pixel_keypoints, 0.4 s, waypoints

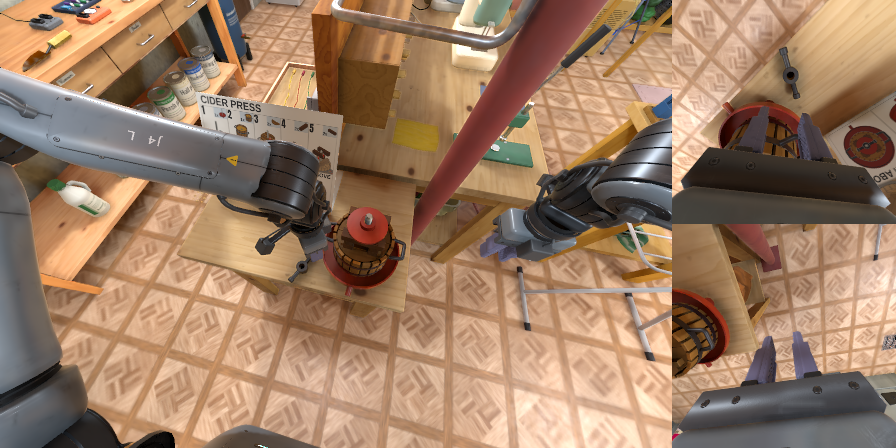R 331 57 467, 0 46 89, 97 22 -11, 26. L -57 57 542, 0 46 89, -41 -81 42, 42. Base. Camera 645, 0 -46 -89

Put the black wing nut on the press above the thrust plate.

R704500500 L457534658459543625470572634 B500500500
